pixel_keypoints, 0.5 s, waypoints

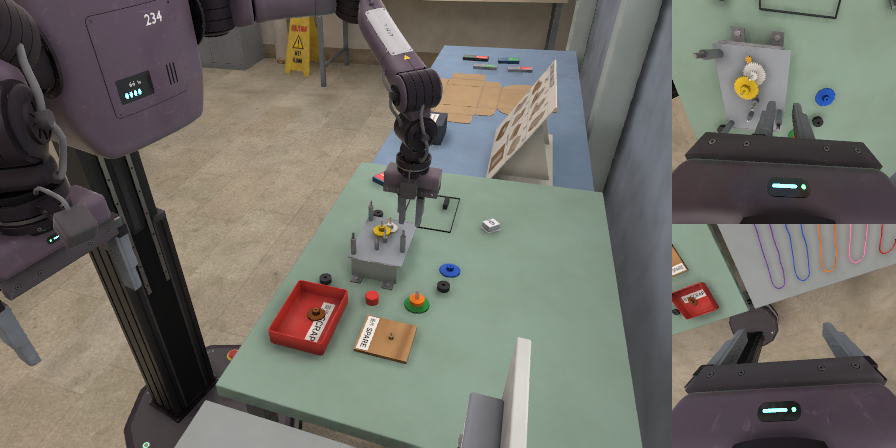R -264 91 502, 5 82 58, -53 51 -68, 110. L 160 -11 1043, 4 82 58, 94 16 -30, 24. Base. Camera 711, -5 -82 -58

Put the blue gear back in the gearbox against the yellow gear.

R201488500 L616469495622542495601536495 B500500500
